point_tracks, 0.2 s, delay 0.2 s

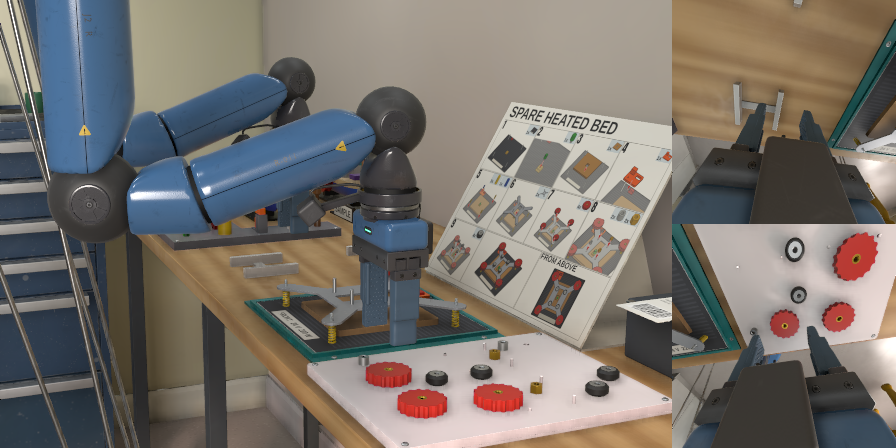R 58 110 1136, 0 98 21, 38 19 -91, 64. L -69 -3 1641, 0 98 20, 37 19 -91, 50. Base. Camera 405, 0 -98 -20
0: (388.6, 216.4, 1.111)
1: (372.2, 312.4, 1.173)
2: (404.1, 333.6, 1.098)
10: (291.0, 146.6, 1.617)
11: (299.3, 225.3, 1.609)
12: (284.8, 217.2, 1.673)
base: (0.000, 0.000, 0.000)

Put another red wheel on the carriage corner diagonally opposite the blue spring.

0: (388.8, 219.6, 1.110)
1: (372.5, 315.8, 1.173)
2: (404.3, 336.9, 1.097)
10: (291.1, 146.7, 1.617)
11: (299.4, 225.5, 1.609)
12: (284.8, 217.3, 1.673)
